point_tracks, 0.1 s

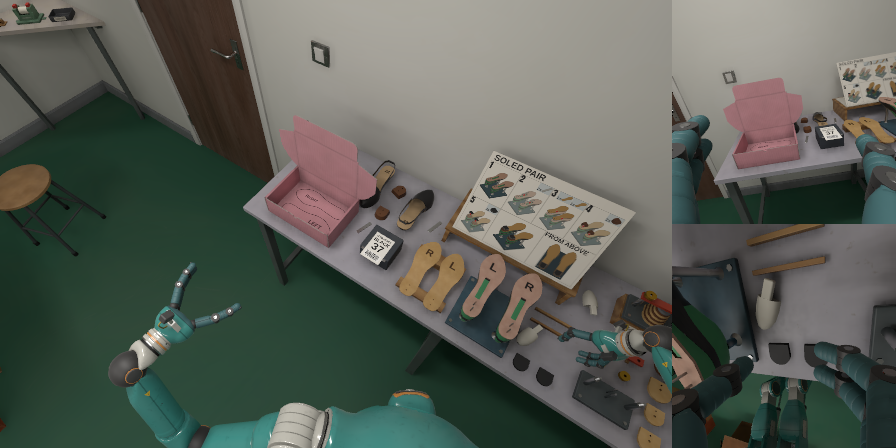R 679 354 1032, -29 37 88, 72 69 -5, 54, tips 0 -36 146, 12 35 146, -12 35 146. L -300 158 879, 60 -64 49, 78 61 -15, 126, tips 0 75 145, 12 -74 147, -12 -74 147. Base. Camera 1213, -2 -54 -84
0: (613.0, 343.7, 0.926)
1: (562.5, 337.5, 1.034)
2: (582.0, 355.8, 1.030)
3: (0.000, -0.036, 0.146)
4: (0.012, 0.035, 0.146)
5: (-0.012, 0.035, 0.146)
10: (171.4, 326.0, 0.820)
11: (233.7, 307.2, 0.868)
12: (190.2, 268.8, 0.890)
13: (0.000, 0.075, 0.145)
14: (0.012, -0.074, 0.147)
15: (-0.012, -0.074, 0.147)
base: (0.000, 0.000, 0.000)

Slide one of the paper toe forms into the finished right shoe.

0: (595.1, 327.9, 0.983)
1: (551.0, 325.8, 1.094)
2: (569.5, 346.3, 1.077)
10: (171.3, 326.0, 0.820)
11: (233.6, 307.2, 0.868)
12: (190.1, 268.8, 0.889)
